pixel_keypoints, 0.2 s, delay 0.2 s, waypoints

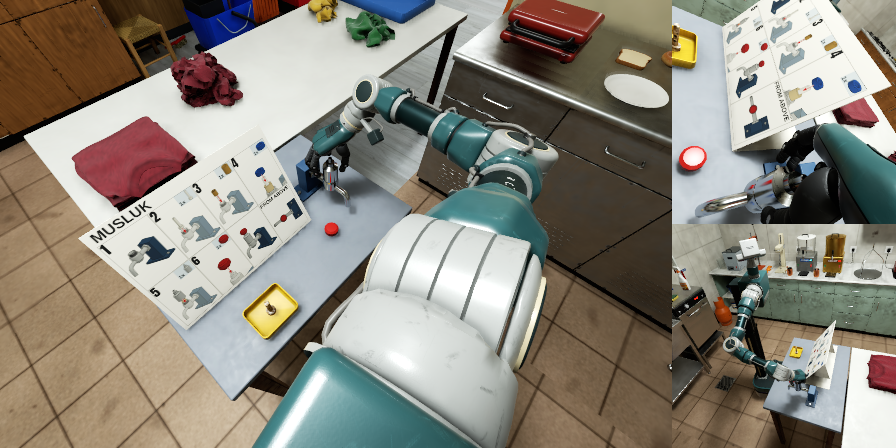R -17 -144 785, 1 54 84, -98 15 -9, 50, tips 15 14 124, 24 79 125, 6 79 125, -10 41 65, -21 39 59. Base. Head -57 57. Camera 729, 0 -54 -84

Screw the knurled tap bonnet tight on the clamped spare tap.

R491363501502404518484430484t501500500i500501500m500501500r500500501l500500500 B500500500 E500500
